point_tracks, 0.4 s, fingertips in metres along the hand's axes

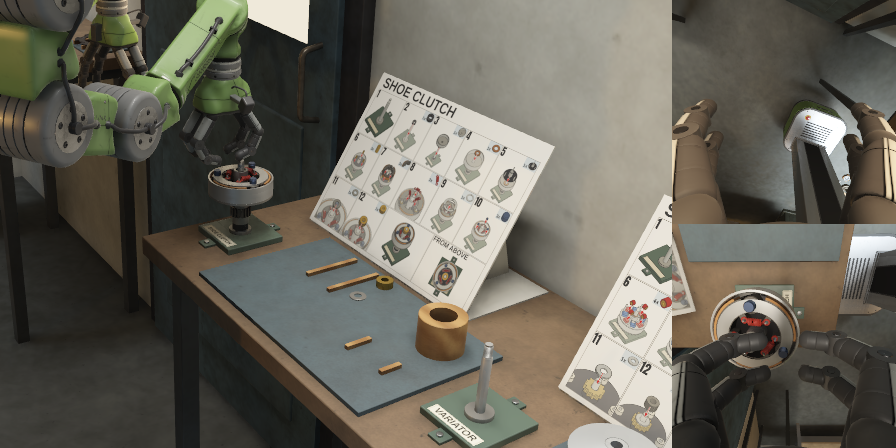R -191 -107 1616, -5 90 44, -81 22 -55, 27, tips 18 -22 130, 18 21 130, -18 21 130, -18 -21 130. L -434 -267 1884, -6 90 43, 82 29 -50, 126, tips 18 74 147, 18 -74 147, -18 -74 147, -18 74 147. Base. Camera 762, 5 -90 -43
0: (221.5, 91.1, 1.564)
1: (233.5, 156.8, 1.629)
2: (209.5, 161.9, 1.604)
3 thumb: (0.018, -0.022, 0.130)
4 index: (0.018, 0.021, 0.130)
5 middle: (-0.018, 0.021, 0.130)
6 ring: (-0.018, -0.021, 0.130)
10: (111.7, 27.0, 1.833)
11: (140.8, 95.7, 1.848)
12: (88.7, 79.3, 1.921)
13 thumb: (0.018, 0.074, 0.147)
14 index: (0.018, -0.074, 0.147)
15 middle: (-0.018, -0.074, 0.147)
16 ring: (-0.018, 0.074, 0.147)
base: (0.000, 0.000, 0.000)

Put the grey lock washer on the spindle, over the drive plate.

0: (236.9, 92.5, 1.543)
1: (250.6, 162.3, 1.595)
2: (222.7, 160.9, 1.595)
3 thumb: (0.018, -0.021, 0.130)
5 middle: (-0.018, 0.021, 0.131)
10: (111.7, 27.1, 1.833)
11: (140.8, 95.8, 1.848)
12: (88.7, 79.4, 1.921)
